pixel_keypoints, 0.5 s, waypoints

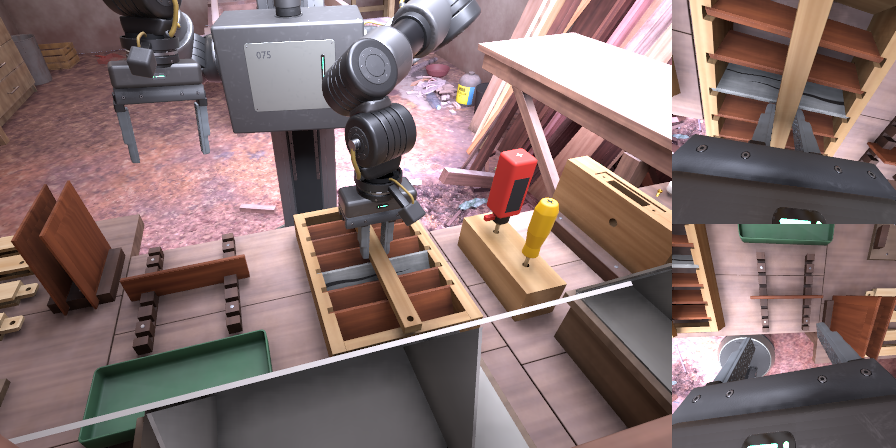R -246 -112 571, -4 86 51, -88 21 -42, 87. L 65 40 648, 3 77 64, -97 19 -18, 25. Base. Camera 530, -3 -77 -64

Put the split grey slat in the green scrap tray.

R347273533388392524324406509 L542400441534499451545496445 B500500500
